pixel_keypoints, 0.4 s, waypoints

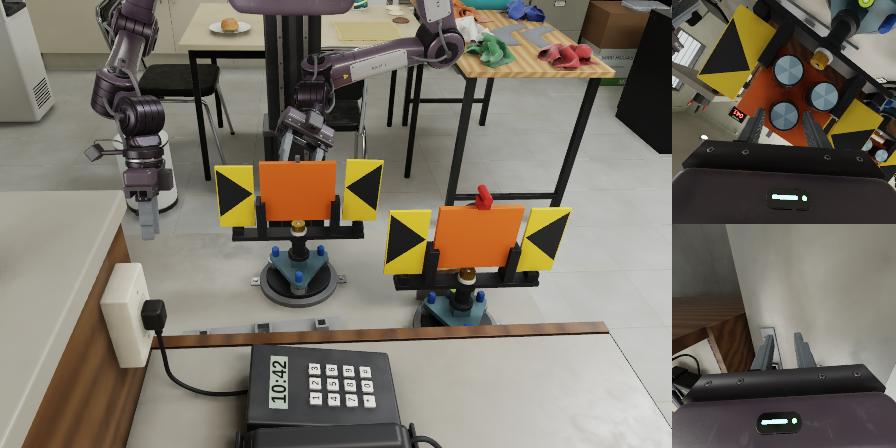R -342 12 986, 0 96 27, -9 -27 96, 28. L -72 -109 1026, -11 80 -59, 85 39 36, 54. Base. Camera 764, 3 -81 -58

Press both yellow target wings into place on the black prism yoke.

R309411501 L470339520477413521445388522 B500500500
